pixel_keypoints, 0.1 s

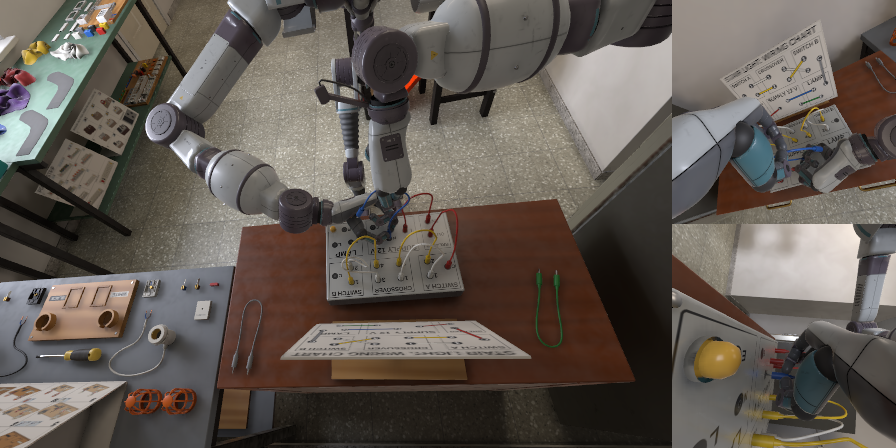R 144 24 789, 77 64 5, 63 -77 12, 0, tips 23 42 133, 28 67 135, 9 56 78. L 96 -71 636, 10 26 96, -23 -93 27, 0, tips 24 -49 134, 28 -65 136, 9 -56 79. Base. Camera 799, -16 -48 -86

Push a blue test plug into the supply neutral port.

R520468503t503517492i502485491m500500500 L549408500t502484491i503516490m500500500 B500500500
